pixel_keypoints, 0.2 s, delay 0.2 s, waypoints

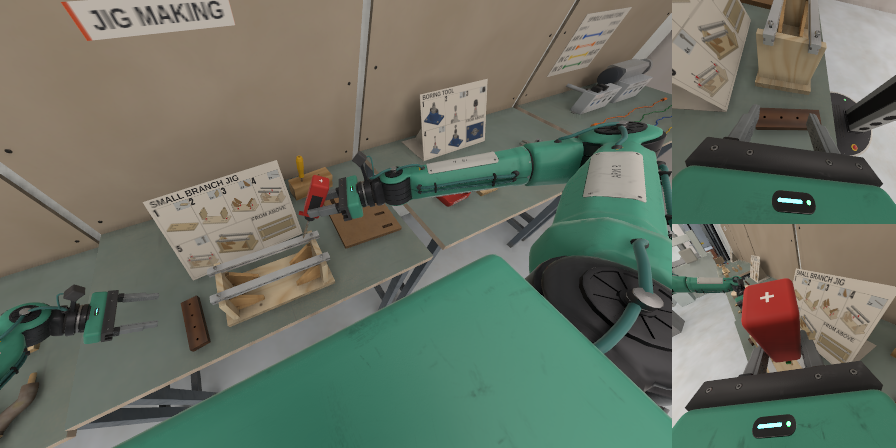R -57 -46 588, -95 21 22, 0 -74 68, 42. L -497 233 624, 74 9 66, 40 73 -56, 70. Base. Camera 765, 0 -62 -79

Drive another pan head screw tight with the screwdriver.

R528448476492502477485480457 L253638503317650502318604502 B500500500
